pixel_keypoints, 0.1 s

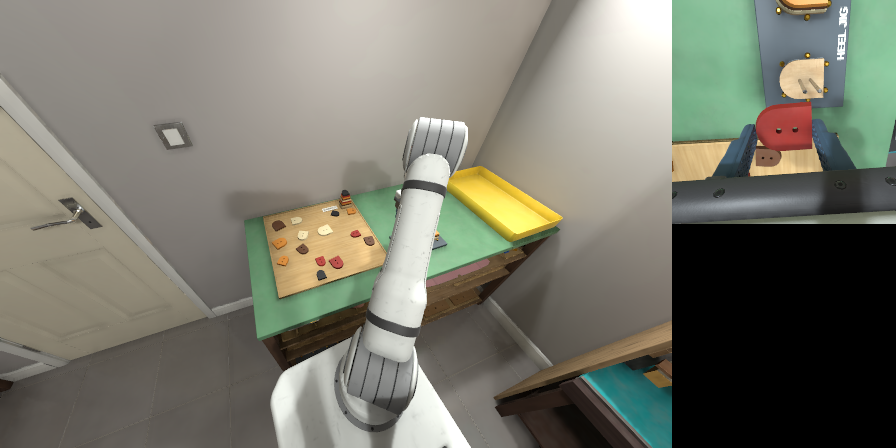R 274 -15 923, 0 71 71, 37 66 -66, 55. Base. Head -25 45. Camera 1578, 0 -71 -71

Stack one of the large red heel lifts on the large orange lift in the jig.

R586456506573483501582497510 B500500500 E500500
